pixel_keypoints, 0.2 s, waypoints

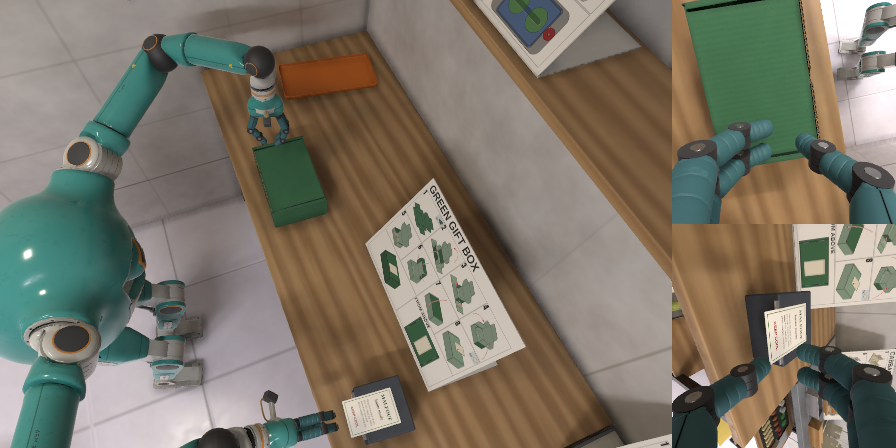R -23 412 905, 78 9 63, 58 -51 -64, 22, tips 0 -20 146, 12 19 147, -12 19 147. L -180 -233 1206, -1 61 79, -99 8 -7, 19, tips 0 19 146, 12 -17 146, -12 -18 146. Base. Camera 1979, 3 -47 -88

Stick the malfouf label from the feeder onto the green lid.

R445813533486799532500792528t500500500i500500500m500501500 L429318500426373500443372500t500501500i500500500m500500500
